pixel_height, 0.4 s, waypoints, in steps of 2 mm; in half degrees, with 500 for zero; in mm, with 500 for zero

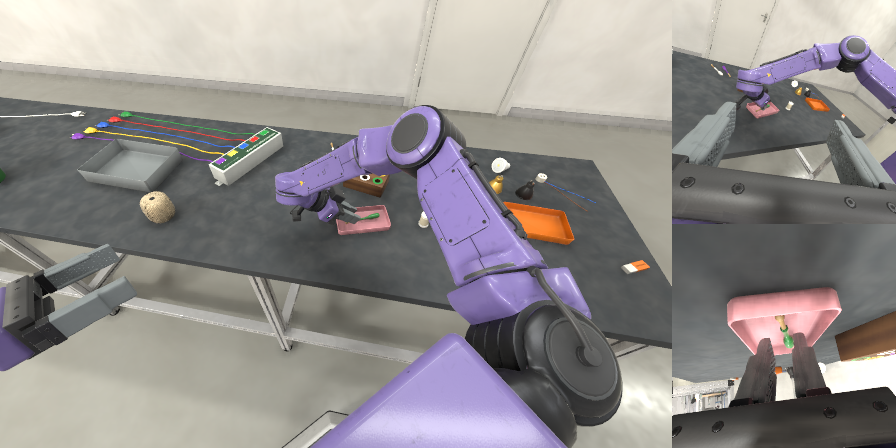R 47 594 531, 71 68 20, -28 0 96, 21. L -294 327 192, 71 10 70, 70 -28 -66, 94. Camera 1433, 0 77 64, 100 0 0

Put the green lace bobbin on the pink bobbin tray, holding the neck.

R338197459500497508546 L111271553
